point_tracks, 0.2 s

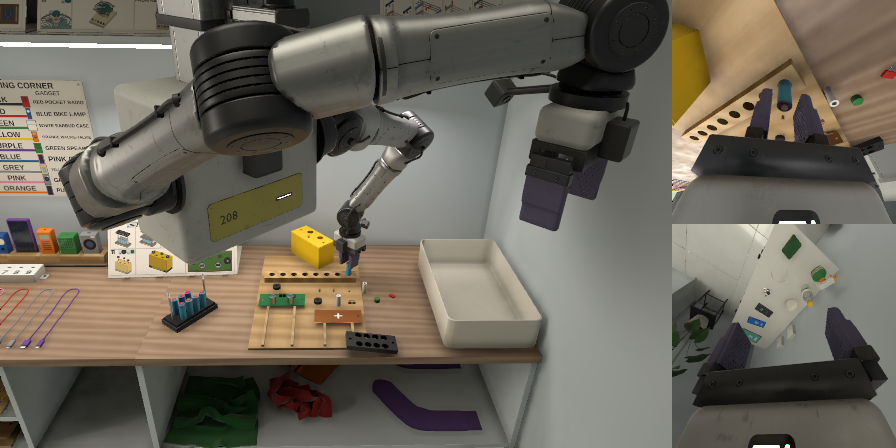R 241 -27 531, -2 88 47, 69 -33 64, 94. L 42 122 1617, -2 88 47, 73 33 -60, 29. Base. Camera 944, 2 -88 -47
0: (589.6, 83.8, 0.475)
1: (537.7, 214.5, 0.494)
2: (580.5, 182.9, 0.568)
10: (349.1, 228.0, 1.561)
11: (353.6, 263.2, 1.603)
12: (342.3, 257.4, 1.632)
base: (0.000, 0.000, 0.000)

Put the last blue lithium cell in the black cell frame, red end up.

0: (589.5, 83.9, 0.475)
1: (537.6, 214.6, 0.494)
2: (580.4, 183.0, 0.568)
10: (349.1, 228.0, 1.561)
11: (350.2, 261.5, 1.611)
12: (345.5, 259.1, 1.623)
